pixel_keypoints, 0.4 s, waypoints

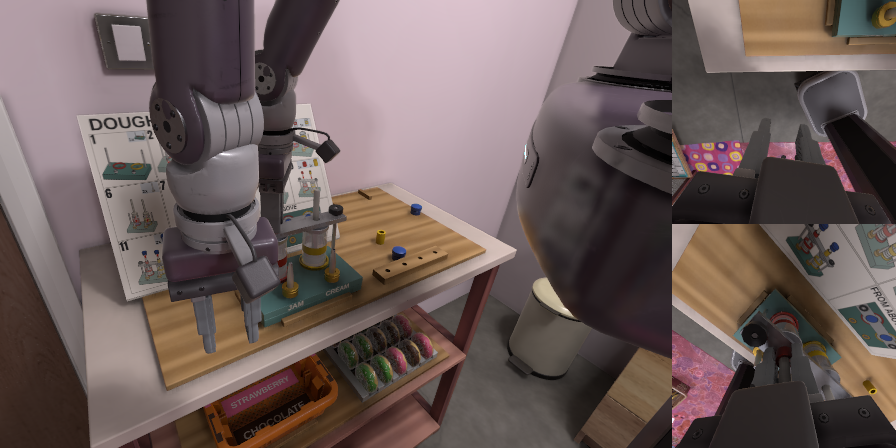R -105 -5 574, -7 87 49, 2 -49 87, 19. L -113 114 370, -8 87 49, 92 -12 36, 33. Base. Camera 438, 7 -87 -49

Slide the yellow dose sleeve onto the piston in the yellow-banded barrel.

R435388499433505488440481510 L385515500 B500500500
